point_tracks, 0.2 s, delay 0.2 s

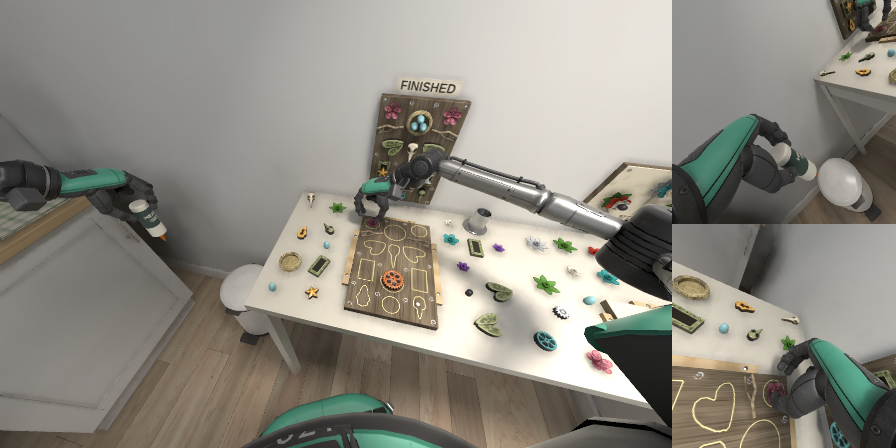R 96 -27 637, -2 70 71, -79 -45 42, 33, tips 15 23 124, 23 71 125, 6 71 125, -10 40 65, -21 39 59. L -443 -31 509, 7 57 82, -47 74 -47, 28, tips 14 -25 124, 23 -68 125, 6 -69 125, -10 -43 56, -22 -42 51. Base. Head -12 42. Camera 497, 1 -69 -72
0: (374.9, 177.8, 0.552)
1: (376.8, 217.6, 0.626)
2: (360.8, 209.6, 0.648)
3: (0.015, 0.023, 0.124)
4: (0.023, 0.071, 0.125)
5: (0.006, 0.071, 0.125)
6: (-0.010, 0.040, 0.065)
7: (-0.021, 0.039, 0.059)
10: (89.1, 168.9, 0.411)
11: (130.7, 217.0, 0.498)
12: (149.4, 201.8, 0.521)
13: (0.014, -0.025, 0.124)
14: (0.023, -0.068, 0.125)
15: (0.006, -0.069, 0.125)
16: (-0.010, -0.043, 0.056)
17: (-0.022, -0.042, 0.051)
base: (0.000, 0.000, 0.000)
head: (-0.210, 0.736)

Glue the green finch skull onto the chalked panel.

0: (365.8, 178.3, 0.550)
1: (366.8, 219.4, 0.620)
2: (355.4, 209.3, 0.649)
3: (0.014, 0.024, 0.124)
4: (0.024, 0.071, 0.125)
5: (0.006, 0.069, 0.125)
6: (-0.010, 0.040, 0.066)
7: (-0.021, 0.039, 0.060)
10: (89.0, 168.7, 0.410)
11: (133.6, 214.5, 0.501)
12: (146.6, 203.9, 0.517)
13: (0.015, -0.034, 0.122)
14: (0.022, -0.063, 0.124)
15: (0.006, -0.065, 0.124)
16: (-0.010, -0.043, 0.055)
17: (-0.021, -0.041, 0.052)
head: (-0.210, 0.734)
